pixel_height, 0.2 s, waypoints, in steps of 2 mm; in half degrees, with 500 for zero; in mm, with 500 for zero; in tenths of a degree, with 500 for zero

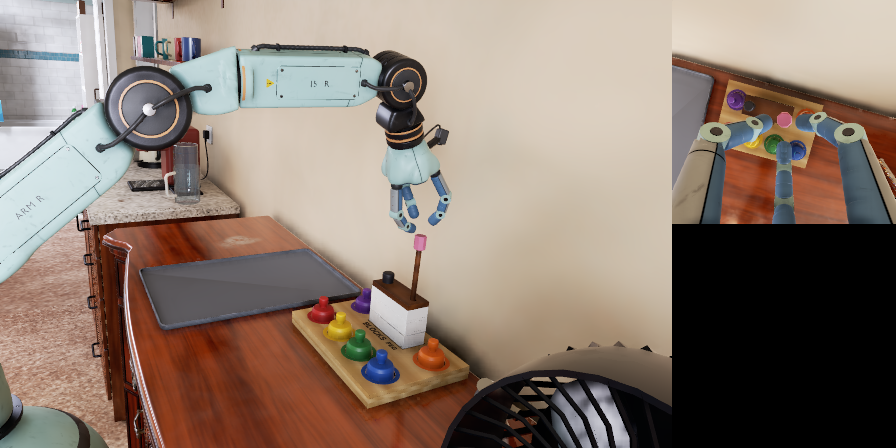R 160 247 850, 28 92 27, 26 20 -94, 30, tips 0 -23 146, 20 11 147, -20 11 147. Base. Camera 1480, 2 30 95, 100 -6 0

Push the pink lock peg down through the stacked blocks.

R421220613498500502499t500500500i499500500m500500500 B500500500
